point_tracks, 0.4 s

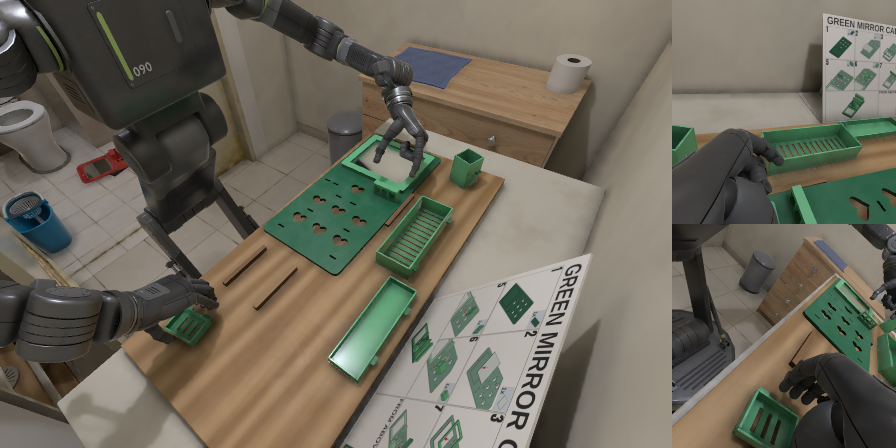R -272 168 595, 5 67 74, 45 -68 58, 63, tips 15 8 125, 21 86 126, 4 86 125, -12 87 122, -28 89 109. L 137 -136 767, -39 91 16, -79 -41 46, 54, tips 15 0 124, 15 -93 126, 6 -44 74, -10 -40 66, -21 -39 60. Base. Camera 1440, -6 -67 -74
0: (151.0, 280.8, 0.506)
1: (164.8, 337.6, 0.571)
2: (198.3, 298.2, 0.619)
3: (0.015, 0.008, 0.125)
4: (0.021, 0.086, 0.126)
5: (0.004, 0.086, 0.125)
6: (-0.012, 0.087, 0.122)
7: (-0.028, 0.089, 0.109)
10: (416.8, 113.5, 0.748)
11: (381.0, 158.5, 0.784)
12: (408.8, 169.2, 0.750)
13: (0.015, 0.000, 0.124)
14: (0.015, -0.093, 0.126)
15: (0.006, -0.044, 0.074)
16: (-0.010, -0.040, 0.066)
17: (-0.021, -0.039, 0.060)
base: (0.000, 0.000, 0.000)

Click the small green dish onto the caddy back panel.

0: (156.1, 287.4, 0.521)
1: (169.5, 342.1, 0.586)
2: (201.9, 303.2, 0.634)
5: (0.004, 0.086, 0.126)
10: (416.9, 113.5, 0.748)
11: (381.0, 158.5, 0.784)
12: (408.8, 169.2, 0.750)
14: (0.015, -0.094, 0.126)
